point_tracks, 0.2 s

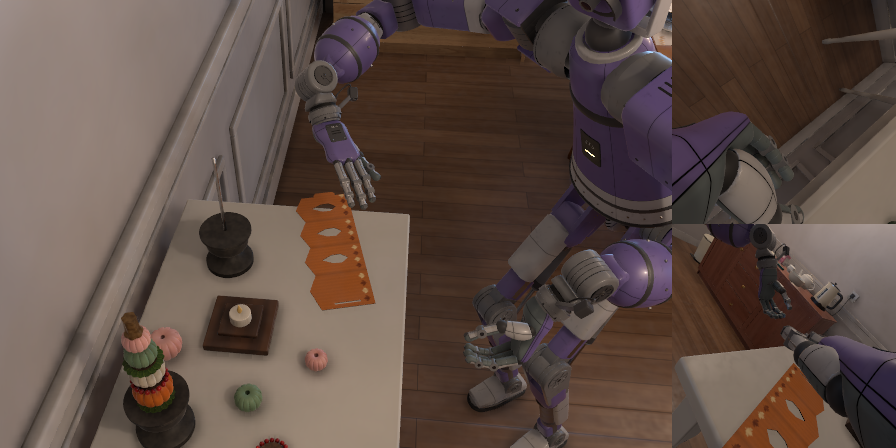R 18 -70 1395, 0 86 50, 42 46 -79, 29, tips 55 104 74, 27 143 97, 4 153 102, -18 145 97. L 231 207 1163, -99 11 4, -11 -88 -46, 26, tips 15 -26 125, 21 -67 125, 4 -68 126, -12 -68 122. Base. Camera 994, -1 -72 -69
0: (344.1, 133.1, 1.335)
1: (338.9, 183.4, 1.414)
2: (349.2, 193.4, 1.376)
3: (0.055, 0.104, 0.074)
4: (0.027, 0.143, 0.097)
5: (0.004, 0.153, 0.102)
6: (-0.018, 0.145, 0.097)
10: (543.6, 338.5, 1.159)
11: (471.7, 334.8, 1.153)
12: (472.3, 356.7, 1.174)
13: (0.015, -0.026, 0.125)
14: (0.021, -0.067, 0.125)
15: (0.004, -0.068, 0.126)
16: (-0.012, -0.068, 0.122)
base: (0.000, 0.000, 0.000)

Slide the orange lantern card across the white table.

0: (337.7, 137.4, 1.343)
1: (341.5, 180.7, 1.437)
2: (347.7, 193.7, 1.399)
6: (-0.018, 0.145, 0.098)
10: (541.0, 332.9, 1.194)
11: (472.6, 330.6, 1.180)
12: (472.2, 351.4, 1.203)
